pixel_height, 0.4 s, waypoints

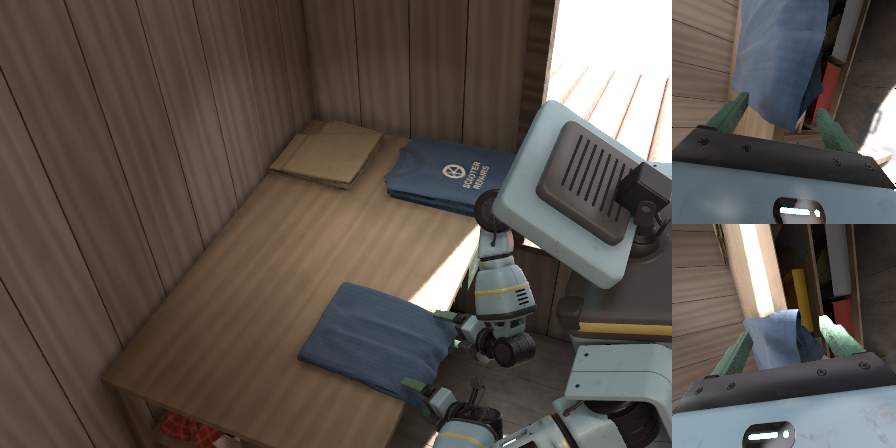R 164 1402 1144, -61 43 66, 41 89 -19, 94. L 72 1401 951, -61 41 67, 40 90 -19, 94. Base. Camera 1402, -5 67 74, 100 8 0

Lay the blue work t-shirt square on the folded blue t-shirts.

R441326004 L410394005 B500500500
